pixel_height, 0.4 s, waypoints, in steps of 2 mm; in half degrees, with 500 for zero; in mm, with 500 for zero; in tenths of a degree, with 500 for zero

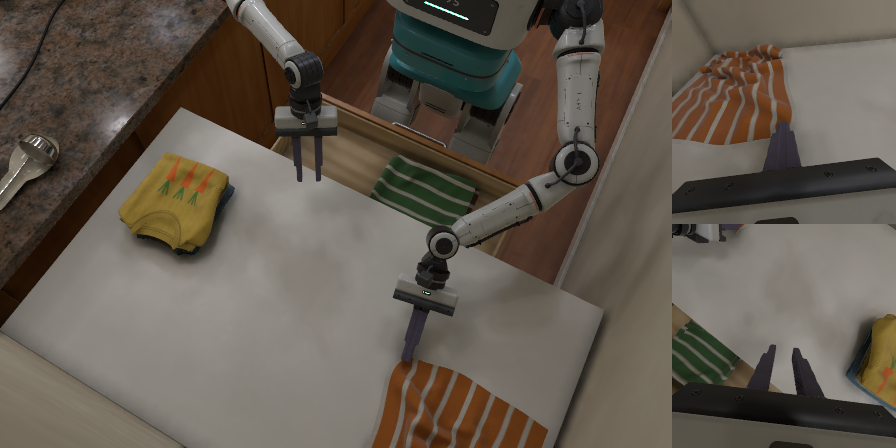R -66 1189 703, 1 93 -37, -100 0 -2, 30. L 149 1303 321, -26 61 -75, -95 0 32, 0. Base. Camera 2121, 0 90 44, 100 0 0

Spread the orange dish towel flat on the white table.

R308174466500500500500 L404350406502501500503 B500500500
